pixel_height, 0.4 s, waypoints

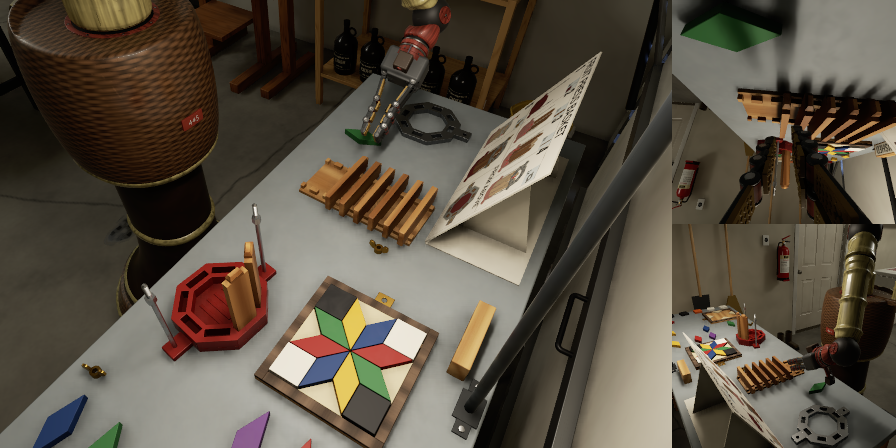R 98 615 808, -44 57 -69, 87 10 -47, 19. Base. Camera 719, 2 75 66, 100 -3 0

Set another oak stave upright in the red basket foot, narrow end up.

R374132087494509491500 B500500500
